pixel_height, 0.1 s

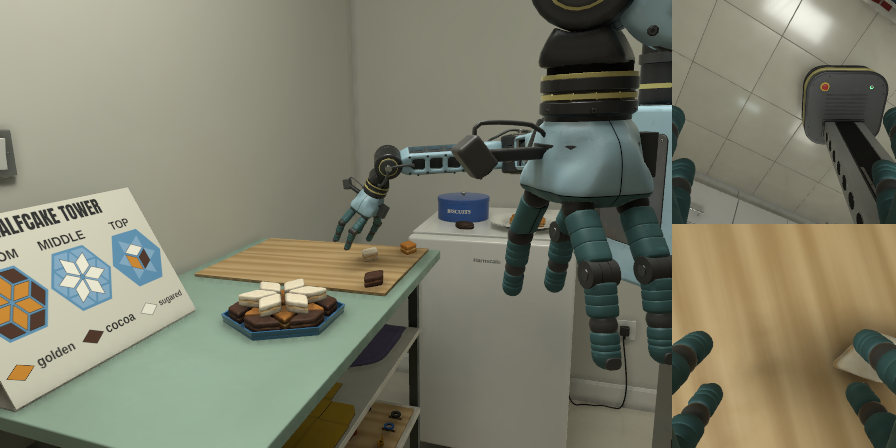R 33 328 1358, -38 88 28, 60 0 80, 82, tips 19 -49 131, 19 49 132, -19 48 131, -19 -48 131. L 168 148 373, 0 100 0, -12 0 99, 112, tips 19 66 131, 19 -66 131, -19 -66 131, -19 66 131. Base. Camera 419, -1 21 98, 100 4 0

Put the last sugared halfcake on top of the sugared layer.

R361235078501484501501t500500500i500500500m500500500r500500500 L575305271 B500500500
